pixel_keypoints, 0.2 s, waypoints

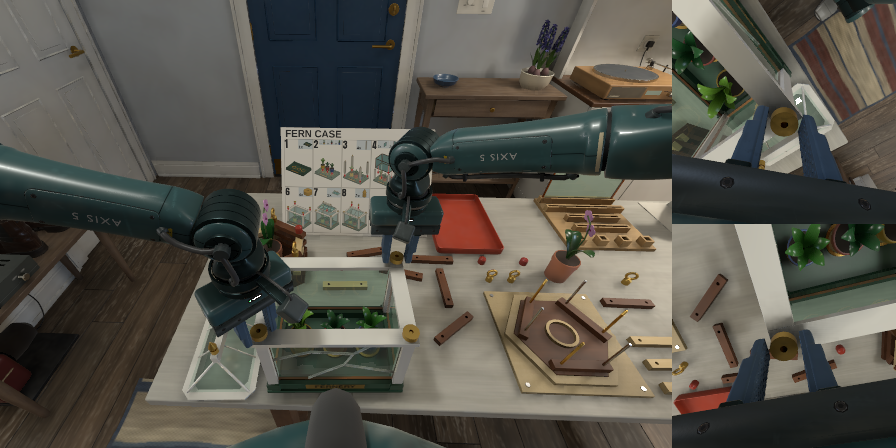R 113 58 575, 0 75 66, -100 0 0, 30. L -116 158 464, -2 75 66, -76 42 -49, 30. Base. Head 0 42. Camera 636, 0 -74 -67

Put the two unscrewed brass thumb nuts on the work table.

R569468500573552485547538515 L408580501405661518438651483 B500500500 E500500
